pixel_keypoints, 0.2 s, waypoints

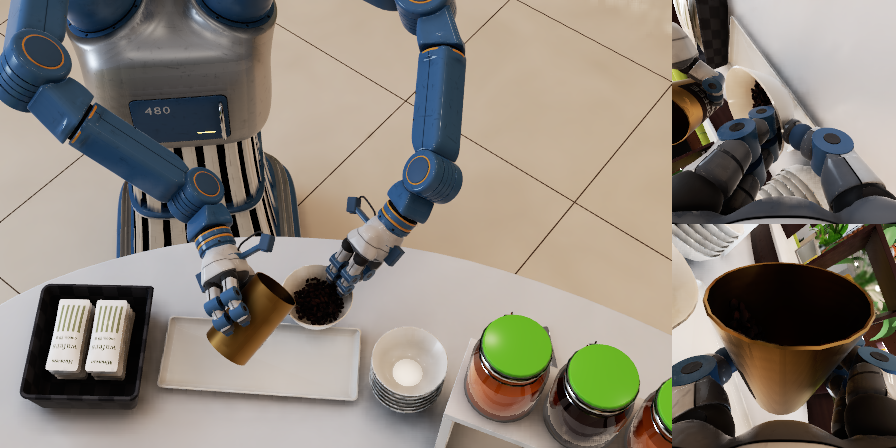R -134 142 1459, 40 86 -32, -39 -16 -91, 66, tips 0 -45 115, 15 44 117, -15 43 117. L 17 86 1564, -60 73 33, 54 7 84, 0, tips 0 9 114, 15 -10 119, -15 -10 120. Camera 1436, 2 -57 -82

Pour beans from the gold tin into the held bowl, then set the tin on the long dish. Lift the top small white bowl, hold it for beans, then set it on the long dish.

R376538499418642496391644508t500525492i500478495m500477494 L554505499513588498506587498t500488492i509524480m492525480
